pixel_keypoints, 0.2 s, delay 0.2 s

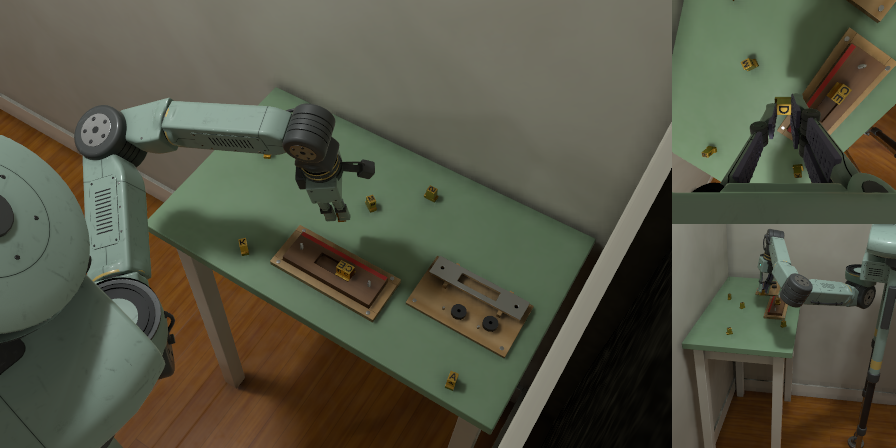R 2 -31 1328, 17 43 88, -2 90 -44, 17. Base. Camera 1195, -2 -56 -83

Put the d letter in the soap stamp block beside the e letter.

R493472495499520490490540491 B500500500
